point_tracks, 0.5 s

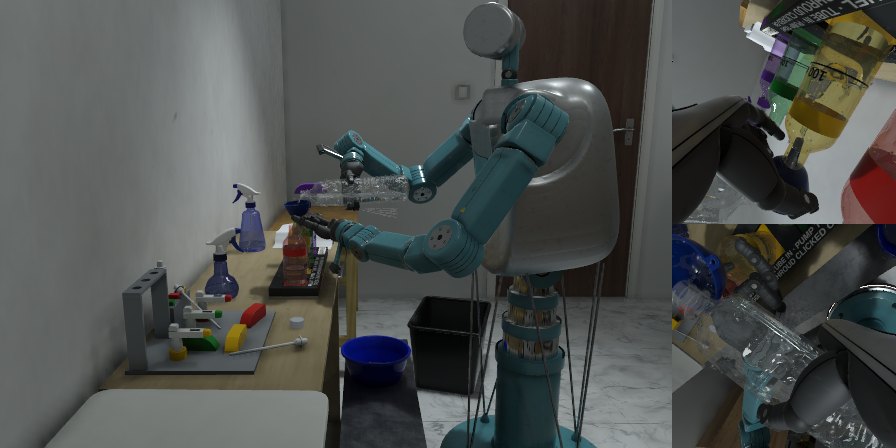R 40 -79 1514, 6 21 -98, 6 98 21, 41, tips 15 16 123, 21 77 125, 4 68 129. L -91 -14 1529, -92 -37 16, -19 4 -98, 50, tips 15 -2 124, 15 -91 125, 6 -44 74. Base. Camera 1225, -2 -98 -21
0: (346.9, 185.4, 1.631)
1: (350.0, 180.4, 1.507)
2: (351.3, 204.0, 1.520)
3: (0.015, 0.016, 0.123)
4: (0.021, 0.077, 0.125)
5: (0.004, 0.068, 0.129)
10: (342.4, 234.6, 1.510)
11: (296.6, 217.9, 1.495)
12: (303.2, 217.1, 1.564)
13: (0.015, -0.002, 0.124)
14: (0.015, -0.091, 0.125)
15: (0.006, -0.044, 0.074)
base: (0.000, 0.000, 0.000)

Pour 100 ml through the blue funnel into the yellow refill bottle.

0: (347.1, 190.4, 1.634)
1: (351.7, 188.2, 1.512)
2: (350.1, 206.1, 1.521)
3: (0.017, 0.040, 0.119)
4: (0.020, 0.066, 0.124)
5: (0.005, 0.047, 0.121)
10: (342.5, 234.5, 1.510)
11: (296.6, 217.8, 1.494)
12: (303.3, 217.0, 1.564)
13: (0.014, -0.002, 0.124)
